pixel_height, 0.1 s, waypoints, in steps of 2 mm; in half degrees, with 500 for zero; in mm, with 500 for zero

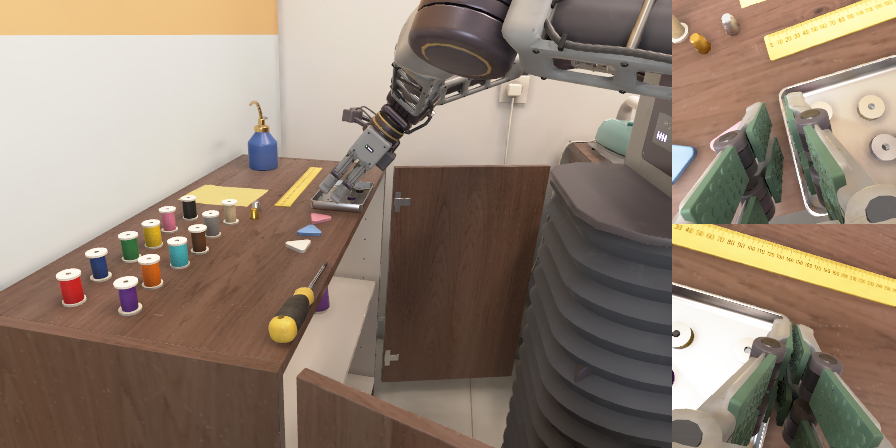R 28 302 1064, -59 79 14, 23 0 97, 2. L 2 288 908, -60 79 14, 23 0 97, 15. Camera 1160, 1 37 93, 100 -1 0

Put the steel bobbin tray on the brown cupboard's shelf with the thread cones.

R346172429500500500498 L332193429500500500500
